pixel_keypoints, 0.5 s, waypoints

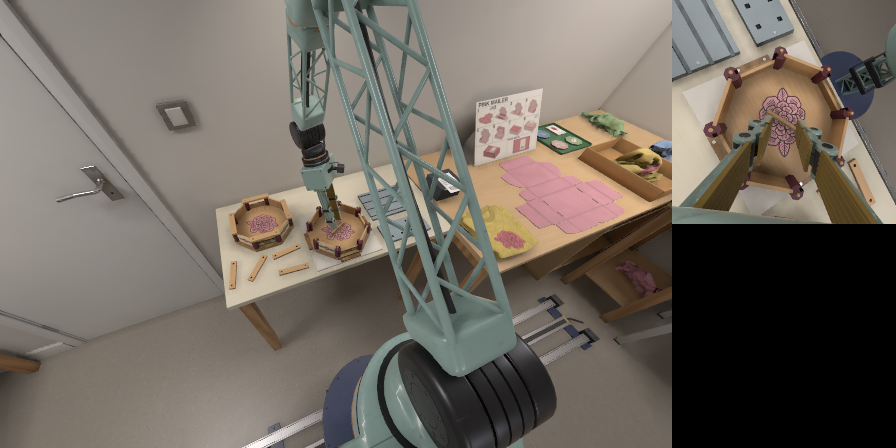R -6 -20 954, 24 78 58, -27 63 -73, 40. Camera 807, 0 -63 -78

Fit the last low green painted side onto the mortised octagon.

R496453472497485483501497495
